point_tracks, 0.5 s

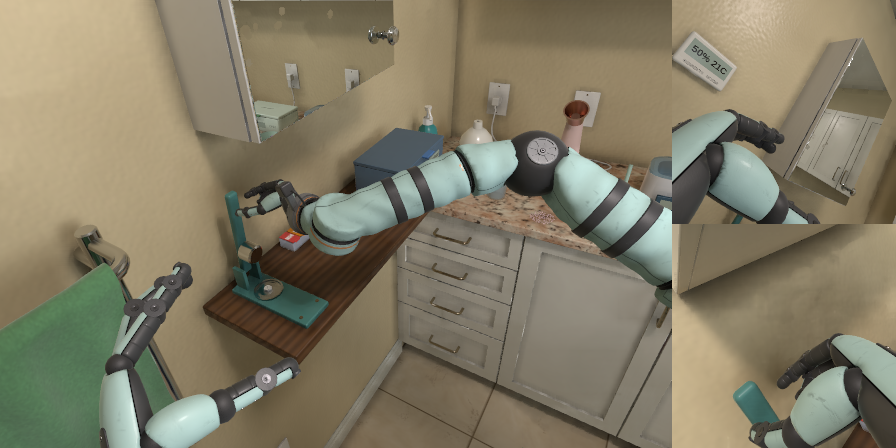R -156 -36 748, -94 19 29, 12 -62 78, 24, tips 13 14 105, 13 64 105, 5 37 62. L -72 67 291, 58 -54 61, 78 58 -23, 81, tips 13 10 103, 18 -89 104, 3 -89 105. Camera 586, -10 -81 -57
0: (309.0, 187.3, 0.713)
1: (241.7, 209.4, 0.731)
2: (248.7, 194.8, 0.765)
3: (0.013, 0.014, 0.105)
4: (0.013, 0.064, 0.105)
5: (0.005, 0.037, 0.062)
10: (54.4, 484.5, 0.218)
11: (284.5, 371.4, 0.279)
12: (176.1, 277.0, 0.302)
13: (0.013, 0.010, 0.103)
14: (0.018, -0.089, 0.104)
15: (0.003, -0.089, 0.105)

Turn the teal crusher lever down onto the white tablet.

0: (294.1, 189.6, 0.705)
1: (225.9, 211.9, 0.721)
2: (234.1, 196.5, 0.757)
3: (0.013, 0.013, 0.105)
4: (0.013, 0.065, 0.106)
10: (54.8, 484.2, 0.217)
11: (285.1, 371.2, 0.279)
12: (176.5, 276.6, 0.302)
